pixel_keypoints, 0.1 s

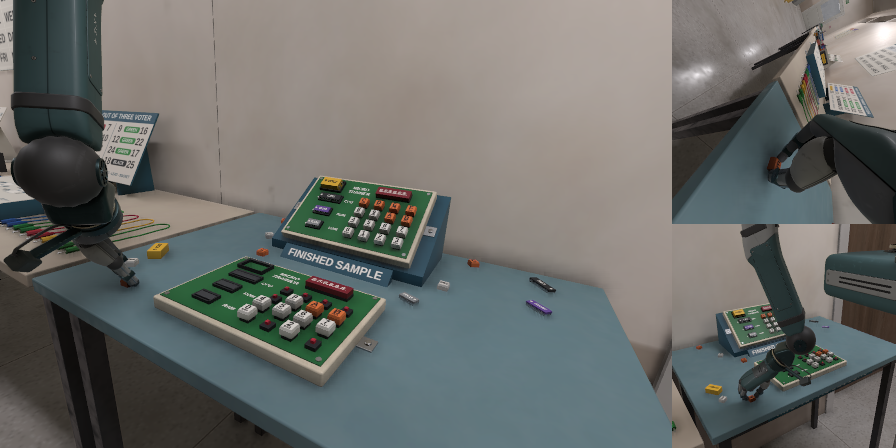R -343 85 540, 24 77 60, -77 -23 60, 5, tips 15 33 125, 15 63 126, 6 43 74. Base. Camera 272, 5 -96 -29

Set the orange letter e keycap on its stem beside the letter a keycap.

R253482532294580503292573502t500500499i500499499m500500499 B500500500
